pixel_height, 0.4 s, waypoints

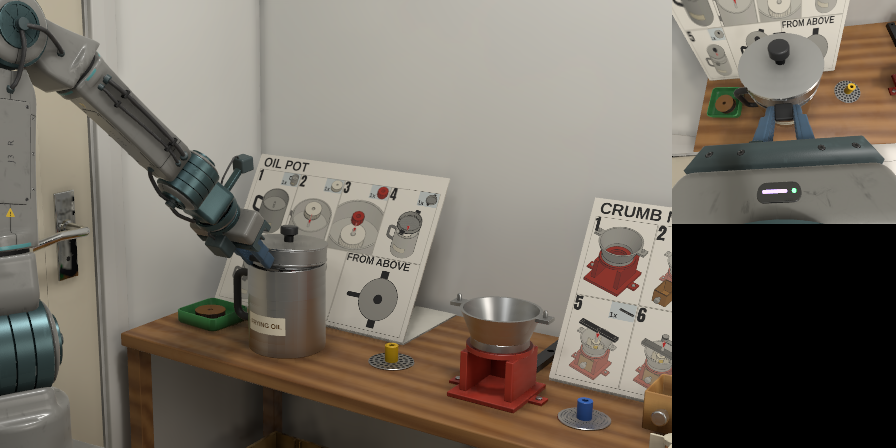R -122 447 1595, 39 69 61, 83 1 -55, 25. Camera 618, 0 24 97, 100 -1 0

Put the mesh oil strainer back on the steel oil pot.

R256265159507500494490
